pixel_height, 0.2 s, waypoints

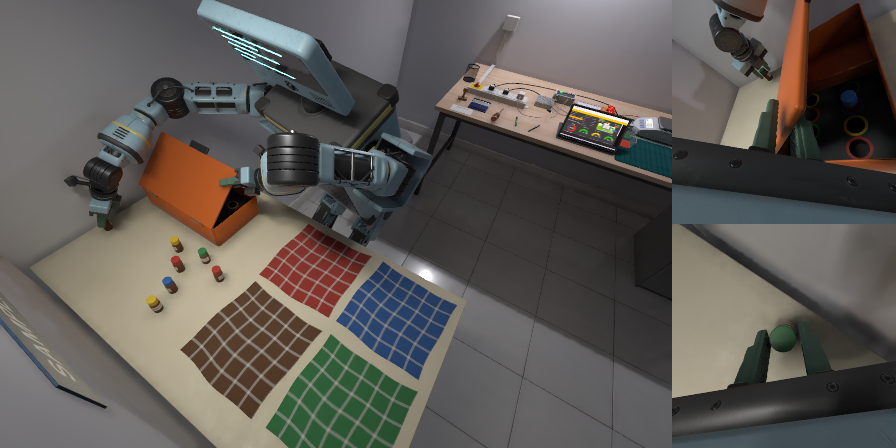R -728 787 689, -41 91 -7, -21 -2 98, 32. L -303 634 720, -93 34 17, 37 74 56, 14. Base. Camera 831, 4 74 67, 100 -6 0

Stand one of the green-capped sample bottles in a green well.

R102218048499501500490 L225183197502500499499 B500500500
